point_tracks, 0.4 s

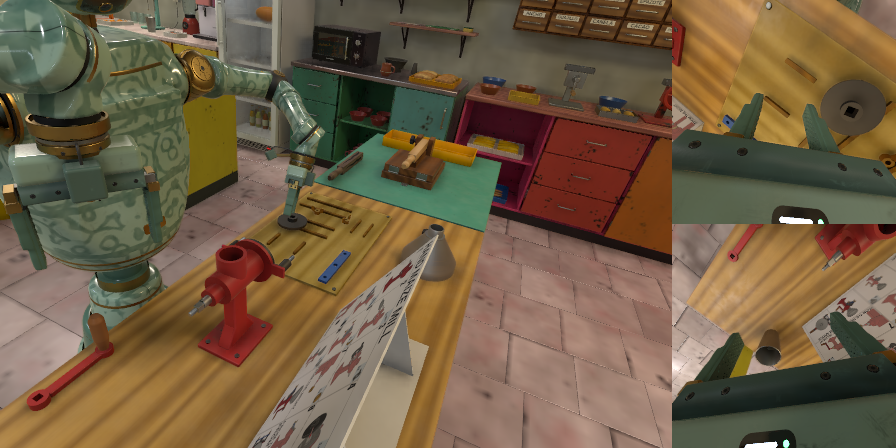R -278 22 457, -10 85 51, 82 -22 53, 110. L -127 -40 1063, -25 96 15, 4 -14 99, 51. Base. Camera 622, 10 -85 -51
0: (75.2, 145.1, 0.396)
1: (32.3, 256.7, 0.423)
2: (158.3, 229.3, 0.491)
10: (299.2, 166.0, 1.046)
11: (290.9, 207.4, 1.099)
12: (286.7, 210.0, 1.028)
base: (0.000, 0.000, 0.000)

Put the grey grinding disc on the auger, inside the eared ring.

0: (75.2, 145.3, 0.395)
1: (32.3, 257.0, 0.422)
2: (158.3, 229.5, 0.491)
10: (296.3, 162.2, 1.070)
11: (294.0, 197.8, 1.151)
12: (289.3, 206.5, 1.087)
